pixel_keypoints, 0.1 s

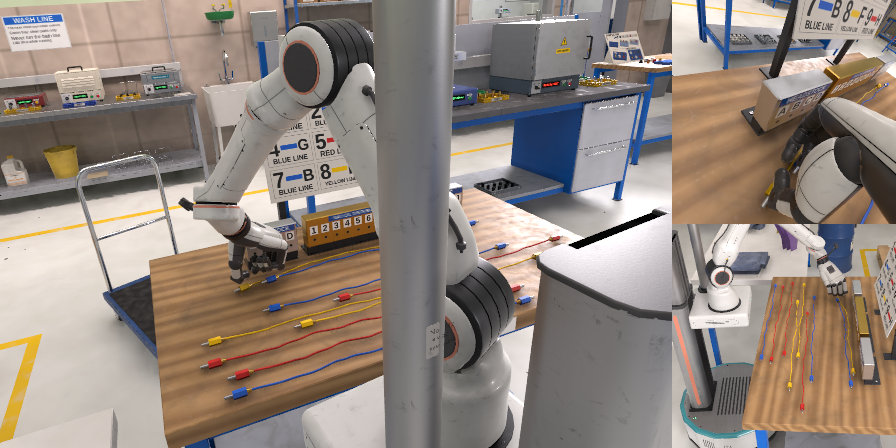R -206 129 1142, -14 86 49, 59 -32 74, 2, tips 25 50 155, 25 84 156, 9 62 106, -14 57 94, -31 55 85. Base. Camera 590, -6 -91 -41

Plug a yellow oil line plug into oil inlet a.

R419511504413579497418574499t500500500i500501500m500500500r499500500l501500500 B500500500
